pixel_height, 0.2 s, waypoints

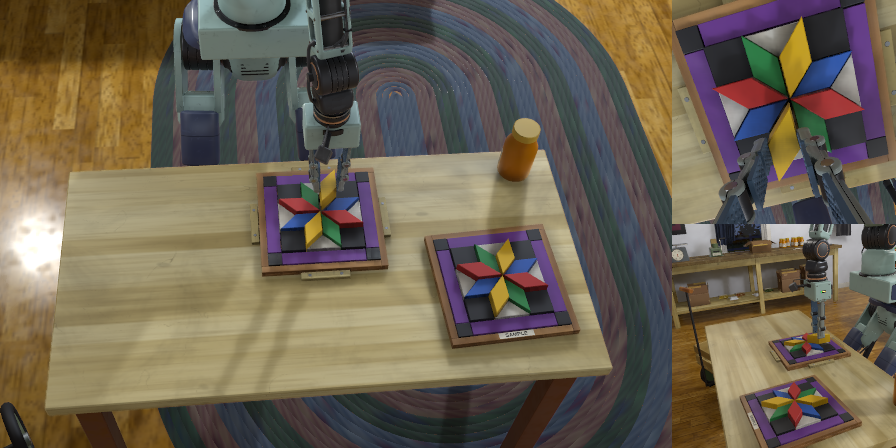R 42 1258 998, 1 100 0, -100 1 -10, 31. Base. Camera 1334, 4 81 58, 100 -4 0

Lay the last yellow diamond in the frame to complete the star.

R327181072500499501494 B500500500
